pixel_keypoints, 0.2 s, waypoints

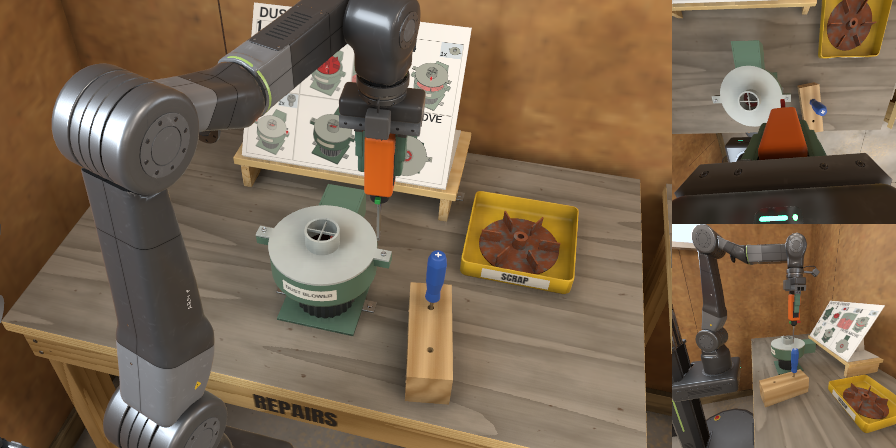R 65 -88 1027, 2 72 70, 98 13 -17, 42. Base. Camera 997, -3 -71 -70

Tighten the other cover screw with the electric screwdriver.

R517277490501380491535387491 B500500500
